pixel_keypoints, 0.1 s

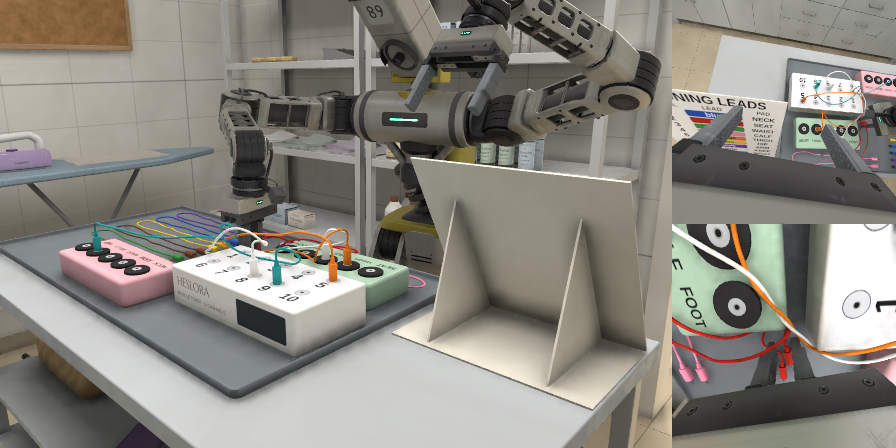R -166 57 1124, -2 96 29, -54 23 -81, 20. L 157 -177 845, -46 87 -17, -64 -19 75, 110. Base. Camera 388, -2 -97 -26

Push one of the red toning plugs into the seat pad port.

R413466504421550504408559504 B500500500
